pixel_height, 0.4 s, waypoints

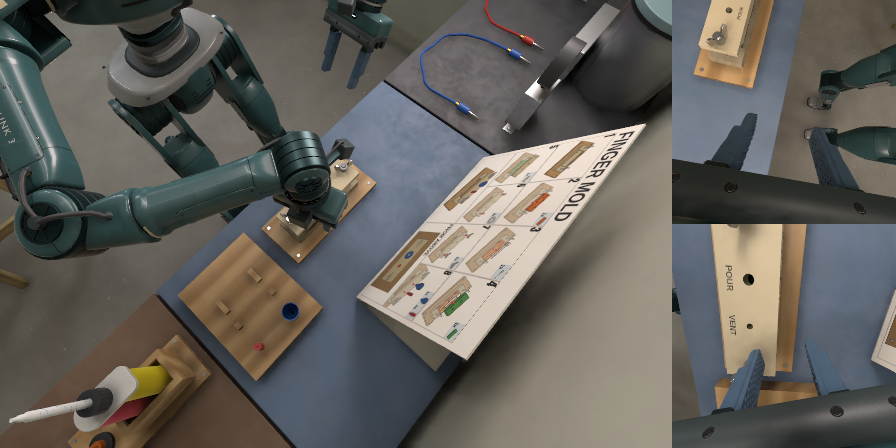R -50 579 220, 0 100 2, 90 1 -43, 44. L -2 522 501, -33 87 -37, -74 0 67, 56. Base. Camera 672, -2 94 34, 100 2 0

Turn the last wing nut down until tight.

R302231093500491499499 L339072150 B500500500
